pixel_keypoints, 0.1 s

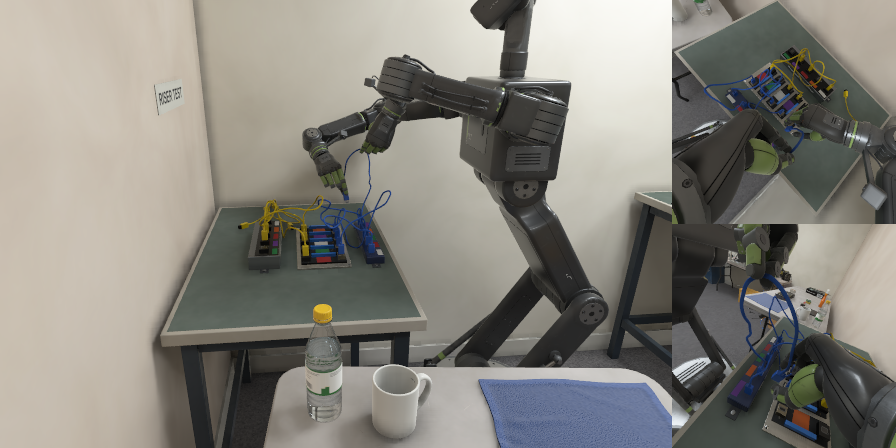R 26 -106 1459, 40 90 14, 14 9 -99, 16, tips 15 26 124, 15 69 126, 6 43 75, -10 40 66, -21 39 60. L 87 -235 1422, -35 42 83, 31 -79 53, 0, tips 15 -37 125, 17 -51 126, 6 -45 63, -10 -43 56, -22 -42 51. Base. Camera 553, -1 -94 -35

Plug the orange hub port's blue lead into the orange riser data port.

R492398500506449497508450503t500502500i500497500m500501500r500500499l501500499 L543353500527382501526393498t501485495i502514495m500500500r500500500l500500500 B500500500
